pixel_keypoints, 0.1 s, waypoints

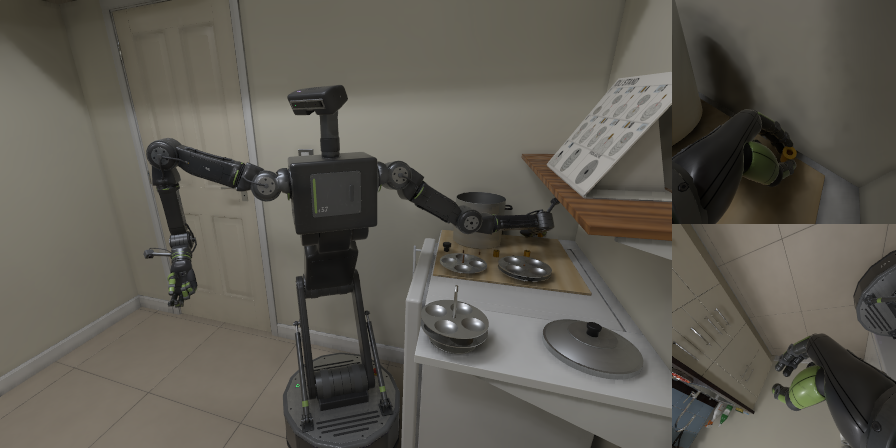R -482 216 995, 26 29 -92, 6 95 31, 17, tips 14 31 124, 24 63 125, 6 63 125, -10 41 66, -21 39 60. L 873 36 1443, 72 46 52, 43 30 -85, 14, tips 15 -31 124, 23 -61 126, 7 -60 125, -10 -40 62, -21 -40 56. Base. Camera 1450, -4 -94 -34

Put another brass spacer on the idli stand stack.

R344581500336597499338618502t500500500i500500500m500500500r500500499l500500500 L691481492705502496701499488t502484495i498511497m500507497r500500496l500500497 B500500500
